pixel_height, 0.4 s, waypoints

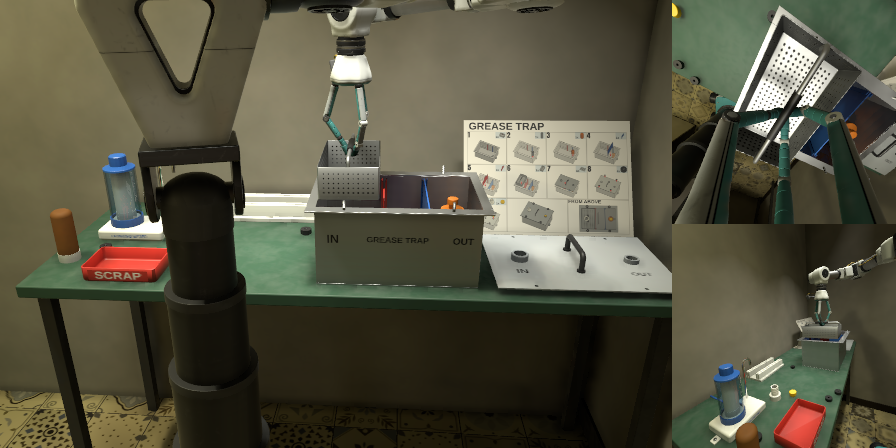R 29 341 1220, 0 100 0, 100 0 -8, 0, tips 0 -5 199, 4 3 199, -4 4 199. Base. Camera 610, -1 39 92, 100 1 0

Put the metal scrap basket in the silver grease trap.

R350156255500500500518t500517493i481488491m519488491 B500500500
